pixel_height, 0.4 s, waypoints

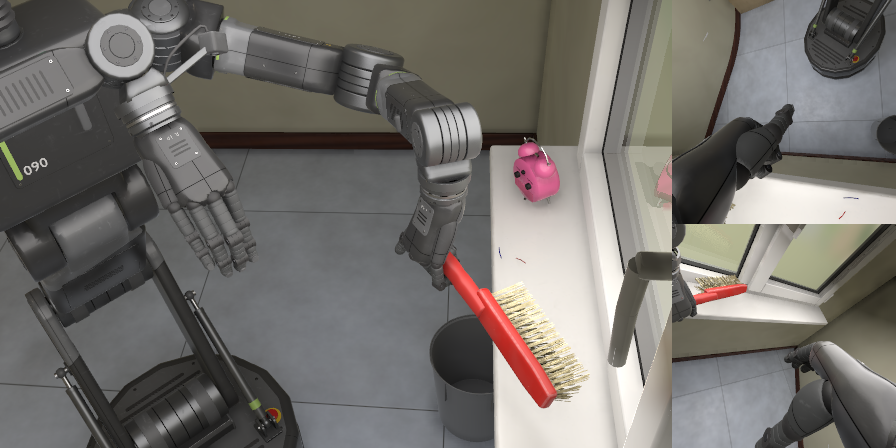R -195 599 608, 0 100 0, 61 0 -79, 96, tips 15 -12 123, 21 106 124, 4 106 125, -13 107 122, -28 104 102. L 89 788 710, 51 84 17, 74 -53 41, 0, tips 64 -95 80, 22 -47 70, 5 -42 67, -12 -46 71, -30 -56 81. Camera 867, -7 70 71, 99 10 0

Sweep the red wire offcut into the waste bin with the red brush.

R218227269500500500500 L415273073482471518500t500500500i500499498m500499497r500500497l500500499
